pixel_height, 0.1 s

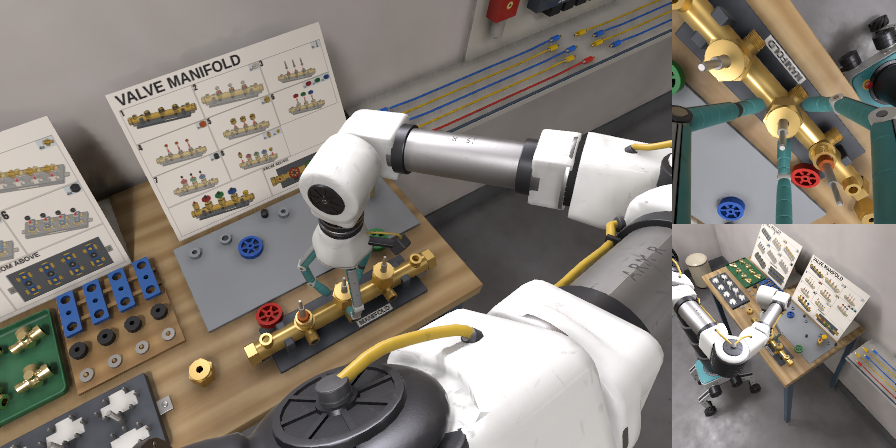R -10 700 363, 0 100 0, -65 0 -76, 46, tips 0 -30 199, 26 15 200, -25 15 199. Base. Camera 769, -3 81 59, 100 3 0

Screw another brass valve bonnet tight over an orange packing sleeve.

R343293068500430500501t500499500i500500500m499501500 B500500500
